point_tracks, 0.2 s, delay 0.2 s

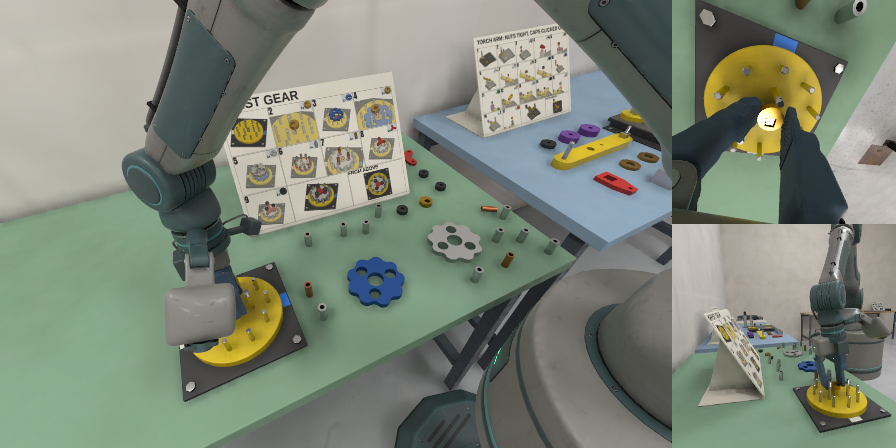R -169 142 499, 12 82 55, 41 47 -78, 30. Camera 499, -4 -72 -69
0: (208.4, 252.6, 0.433)
1: (231.6, 297.9, 0.519)
2: (236.1, 318.8, 0.479)

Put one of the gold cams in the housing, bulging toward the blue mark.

0: (212.5, 260.0, 0.445)
1: (234.9, 304.1, 0.529)
2: (239.0, 322.5, 0.494)
